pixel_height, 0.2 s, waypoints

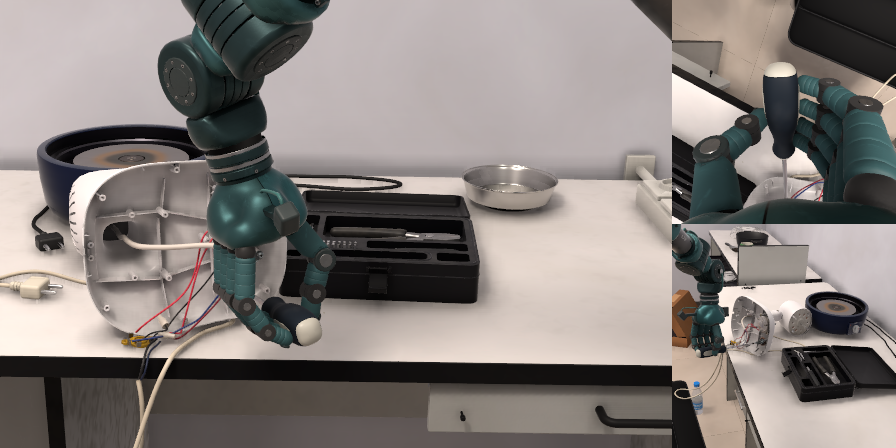R -40 421 944, 28 96 -3, -87 24 -42, 24, tips 0 -24 145, 35 19 146, 12 19 146, -12 18 146, -35 16 146. Camera 510, 1 33 94, 100 -2 0

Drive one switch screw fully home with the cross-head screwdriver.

R286312089500500500485t500528488i500487496m500486495r500489497l500490496
